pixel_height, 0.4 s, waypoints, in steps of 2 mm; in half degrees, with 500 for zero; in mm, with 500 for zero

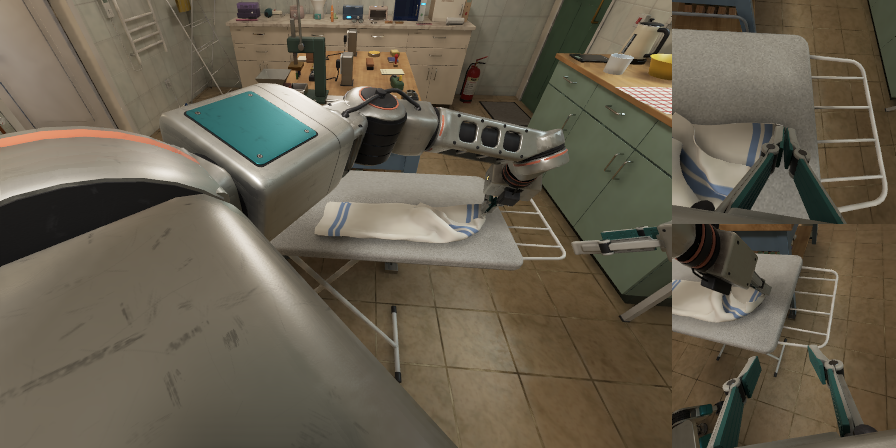R 520 422 388, -22 77 60, 94 1 34, 72. L 412 507 598, 14 88 45, 95 0 -30, 2. Camera 1431, 0 69 72, 100 0 0

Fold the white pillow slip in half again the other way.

R597241505500500500500 L491208457503500499499
